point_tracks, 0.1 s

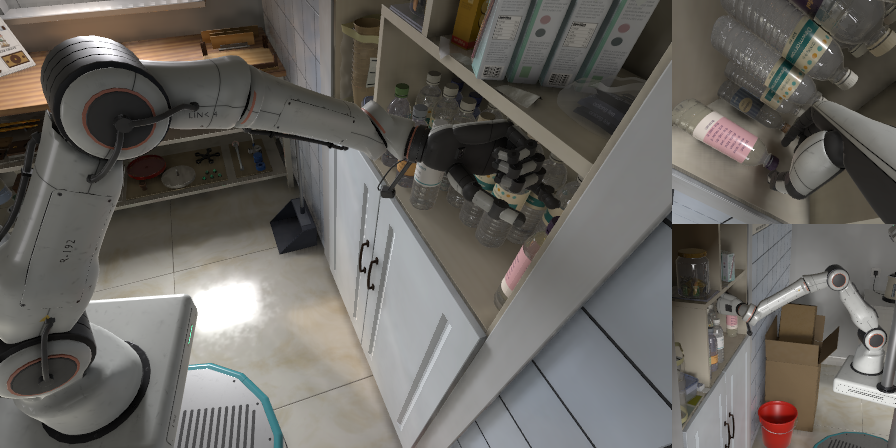R 305 -26 579, 48 67 -56, 88 -35 34, 33, tips 22 29 176, 22 104 178, 9 61 105, -14 57 93, -31 56 85. Base. Camera 613, 1 -69 -73
0: (476.8, 161.9, 0.647)
1: (518.5, 211.9, 0.571)
2: (542.0, 200.8, 0.588)
3: (0.022, 0.029, 0.176)
4: (0.022, 0.104, 0.178)
5: (0.009, 0.061, 0.105)
6: (-0.014, 0.057, 0.093)
7: (-0.031, 0.056, 0.085)
base: (0.000, 0.000, 0.000)

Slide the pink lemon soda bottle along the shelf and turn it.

0: (480.3, 164.0, 0.642)
1: (523.9, 214.3, 0.566)
2: (545.7, 203.8, 0.582)
3: (0.022, 0.033, 0.176)
4: (0.022, 0.100, 0.178)
7: (-0.030, 0.056, 0.085)
